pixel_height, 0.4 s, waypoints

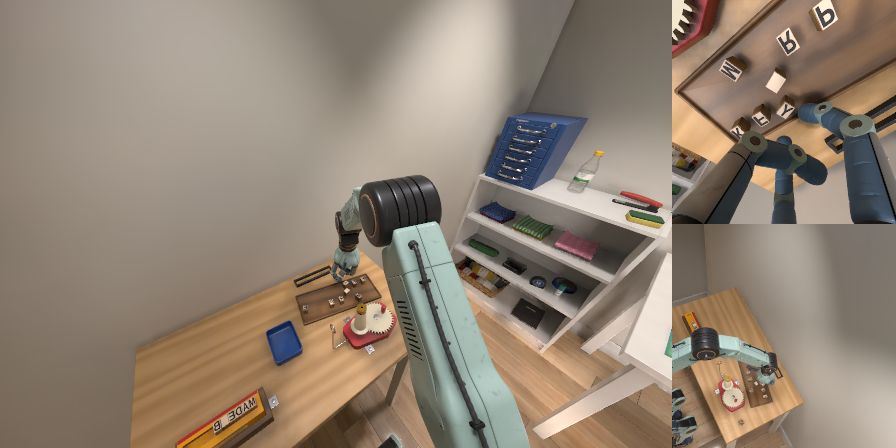R 39 644 576, 0 100 1, -74 0 67, 36, tips 0 29 102, 22 12 147, -21 12 147. Base. Camera 707, 0 57 82, 100 0 0

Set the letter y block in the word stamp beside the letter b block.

R347282032500501499501t500500500i501500501m499500500
